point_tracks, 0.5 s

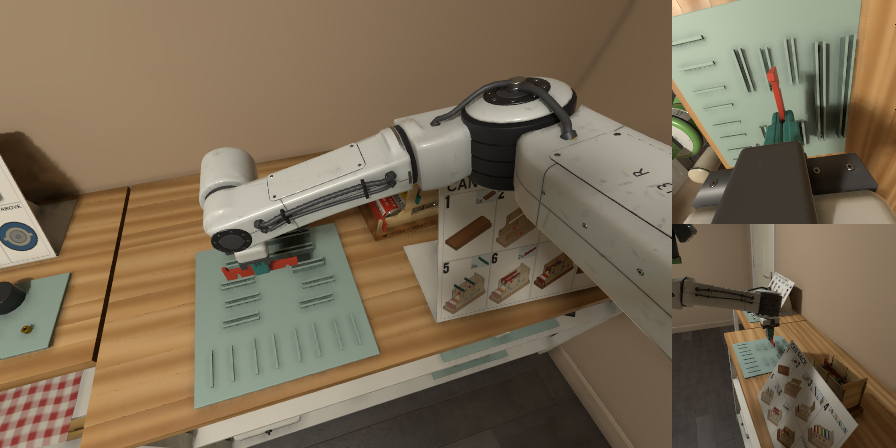R -145 81 587, -1 61 79, -27 -76 59, 5. Base. Camera 612, 0 -62 -79
0: (246.4, 227.5, 0.492)
1: (261.0, 270.1, 0.580)
2: (259.4, 259.2, 0.594)
base: (0.000, 0.000, 0.000)

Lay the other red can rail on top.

0: (315.7, 171.7, 0.488)
1: (320.0, 222.5, 0.576)
2: (317.4, 214.7, 0.588)
